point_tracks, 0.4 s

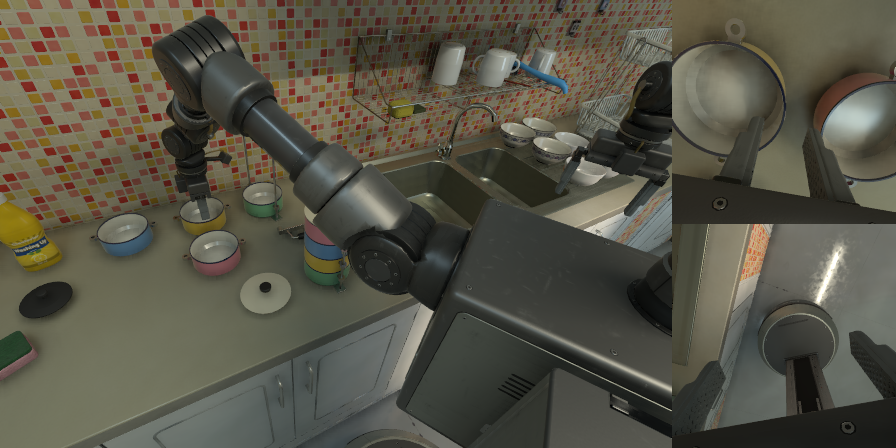R 503 -52 646, -7 75 66, 86 38 -34, 110. L -354 -37 888, -7 74 67, 45 62 -65, 36. Base. Camera 678, 7 -75 -66
0: (634.9, 140.2, 0.566)
1: (557.3, 185.0, 0.668)
2: (632.7, 208.7, 0.623)
10: (192.7, 170.9, 0.808)
11: (204.6, 215.3, 0.870)
12: (200.6, 203.0, 0.906)
base: (0.000, 0.000, 0.000)

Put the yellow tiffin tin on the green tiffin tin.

0: (635.0, 140.2, 0.566)
1: (557.5, 185.0, 0.668)
2: (632.9, 208.7, 0.623)
10: (193.6, 173.6, 0.813)
11: (205.2, 217.5, 0.875)
12: (201.0, 205.2, 0.910)
